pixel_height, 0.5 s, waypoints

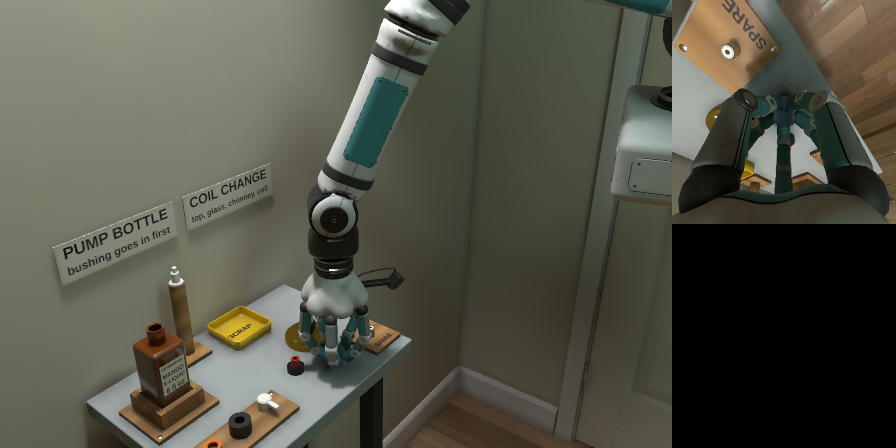R -16 615 823, 0 100 0, -68 0 -73, 22, tips 0 -19 146, 19 -6 147, 12 16 147, -12 15 147, -18 -6 146. Camera 641, -1 43 90, 100 3 0

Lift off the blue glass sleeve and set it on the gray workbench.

R335349026500500500505t500498500i502500500m502503500r499502500l499500500
